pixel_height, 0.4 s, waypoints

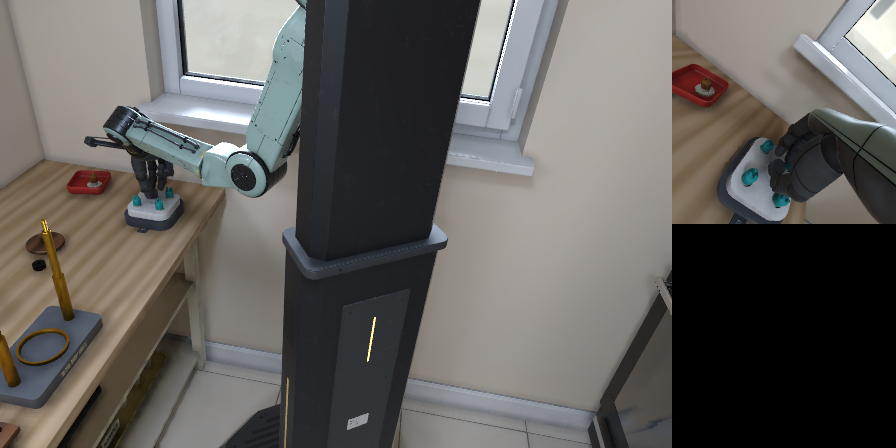R -427 752 1234, 1 100 -1, 15 0 99, 27, tips 19 33 149, 31 79 150, 8 79 150, -13 51 73. Base. Camera 841, 4 56 83, 100 -8 0

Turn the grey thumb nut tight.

R151186090500438502501t500500500i499500500m500501500r500498506 B500500500
